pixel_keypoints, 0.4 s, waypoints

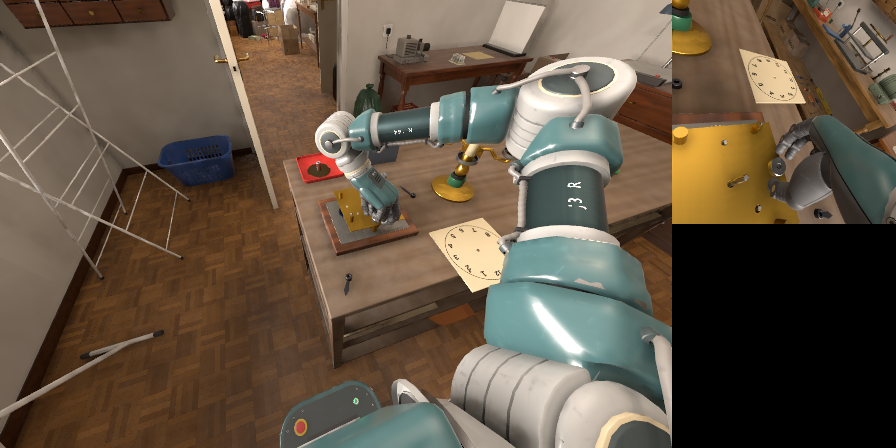R 103 -24 566, 0 63 77, 89 35 -29, 32, tips 15 23 124, 24 70 125, 6 71 125, -10 40 66, -21 40 59. Base. Head -20 50. Camera 1356, 0 -64 -77

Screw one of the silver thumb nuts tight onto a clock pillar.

R547427500529489473549479526t499500500i500500500m500500500r500500499l500500500 B500500500
